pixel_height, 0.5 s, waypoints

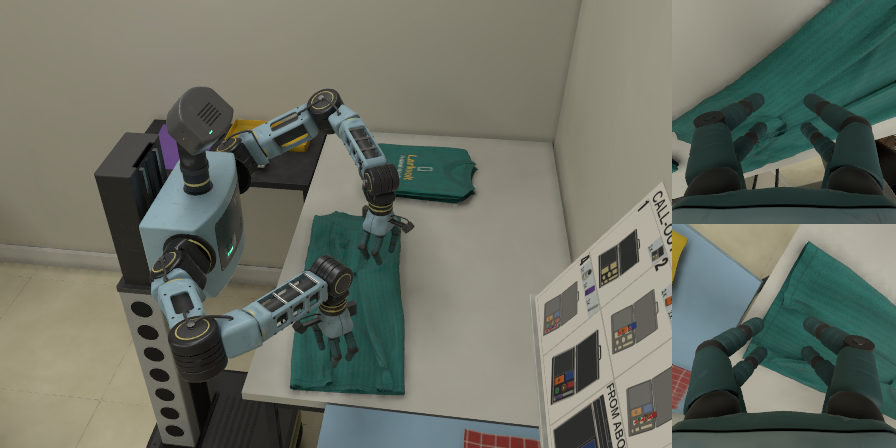R -32 1156 1045, 1 100 0, -47 0 88, 40, tips 19 -28 131, 19 28 131, -19 28 131, -19 -28 131. L 80 1135 1355, -1 100 0, -58 0 -81, 40, tips 19 28 131, 19 -28 131, -19 -28 131, -19 28 131. Base. Camera 1270, -2 61 79, 100 3 0

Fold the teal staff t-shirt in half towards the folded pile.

R302349105501564500500t500500500i500500500m500500500r500500500 L408284126500436499501i500500500m500499500r500500500 B500499500
